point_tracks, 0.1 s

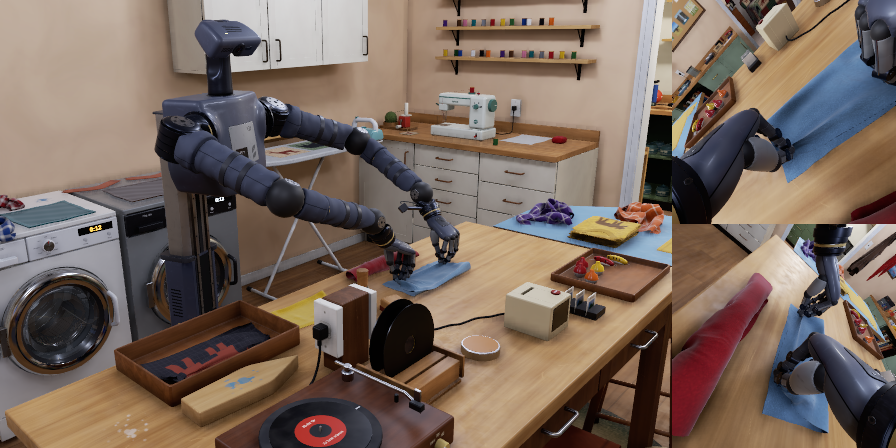R 182 152 1886, 5 95 30, 78 -22 58, 0, tips 16 41 125, 22 48 125, 8 51 127, -13 47 122, -28 49 109. L 334 112 1997, 3 96 28, -62 -20 76, 0, tips 14 -41 125, 22 -46 124, 9 -52 127, -12 -47 122, -28 -49 110. Base. Camera 734, -2 -95 -30
0: (395.5, 235.9, 1.850)
1: (393.7, 275.0, 1.880)
2: (398.6, 273.2, 1.892)
3: (0.016, 0.041, 0.125)
4: (0.022, 0.048, 0.125)
5: (0.008, 0.051, 0.127)
6: (-0.013, 0.047, 0.122)
7: (-0.028, 0.049, 0.109)
10: (441.6, 222.1, 1.964)
11: (438.7, 258.0, 2.004)
12: (443.5, 259.5, 1.989)
13: (0.014, -0.041, 0.125)
14: (0.022, -0.046, 0.124)
15: (0.009, -0.052, 0.127)
16: (-0.012, -0.047, 0.122)
17: (-0.028, -0.049, 0.110)
base: (0.000, 0.000, 0.000)

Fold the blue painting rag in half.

0: (395.5, 236.1, 1.850)
1: (393.6, 275.2, 1.880)
2: (398.5, 273.4, 1.892)
3: (0.019, 0.074, 0.108)
4: (0.019, 0.030, 0.116)
5: (0.005, 0.038, 0.120)
6: (-0.013, 0.048, 0.122)
10: (441.5, 222.7, 1.964)
11: (438.5, 258.5, 2.006)
12: (443.3, 260.1, 1.990)
13: (0.018, -0.073, 0.109)
14: (0.019, -0.031, 0.117)
15: (0.005, -0.039, 0.120)
16: (-0.012, -0.048, 0.122)
17: (-0.028, -0.050, 0.109)
